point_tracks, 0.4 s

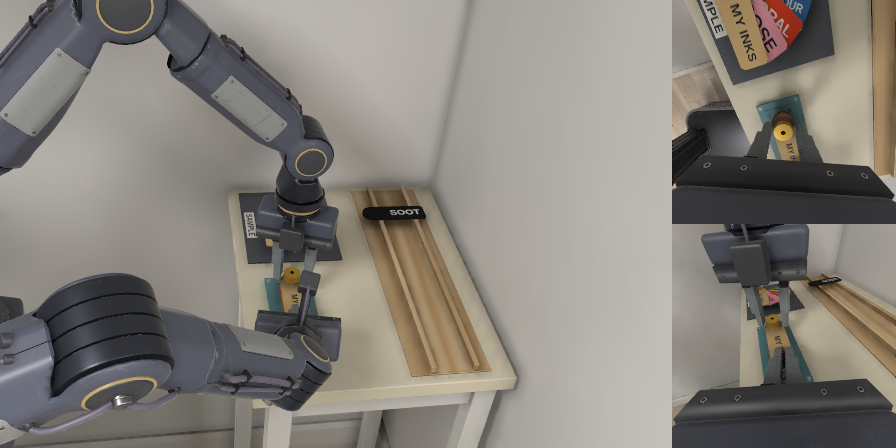R -52 128 1119, -1 -19 98, 99 10 3, 4. L -65 74 1183, -10 79 60, 98 19 -9, 34. Base. Camera 825, 10 -79 -61
0: (295.9, 340.7, 1.001)
1: (290.6, 311.7, 1.118)
2: (307.2, 313.4, 1.119)
10: (297.6, 208.0, 1.110)
11: (309.3, 275.1, 1.180)
12: (274.5, 268.0, 1.185)
base: (0.000, 0.000, 0.000)

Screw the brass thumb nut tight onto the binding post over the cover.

0: (295.5, 341.7, 1.002)
1: (289.1, 313.0, 1.120)
2: (307.8, 314.9, 1.120)
10: (296.9, 207.4, 1.111)
11: (305.2, 264.5, 1.198)
12: (277.1, 277.8, 1.168)
